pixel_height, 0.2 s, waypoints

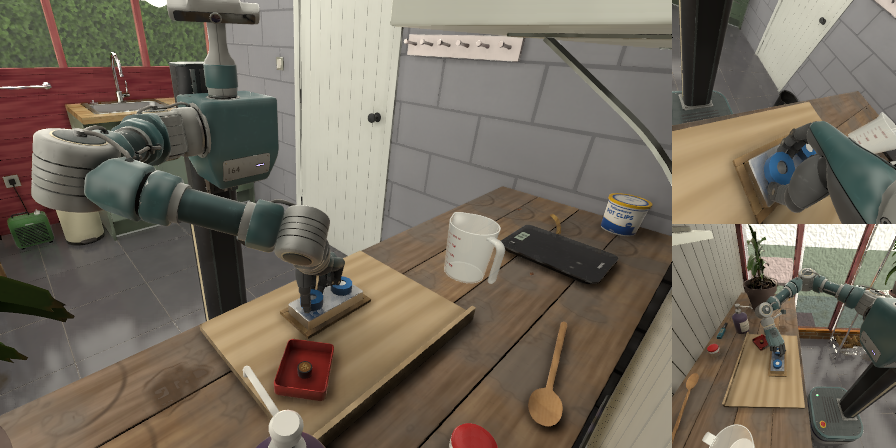R -32 446 565, -2 100 1, 25 0 97, 38, tips 15 21 124, 24 73 125, 6 73 125, -10 43 56, -22 41 51. Base. Camera 507, 2 45 89, 100 -3 0

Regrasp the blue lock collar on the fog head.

R311296062499554500485t502518496i498490498m500491498r500500500l501500500 B500500500
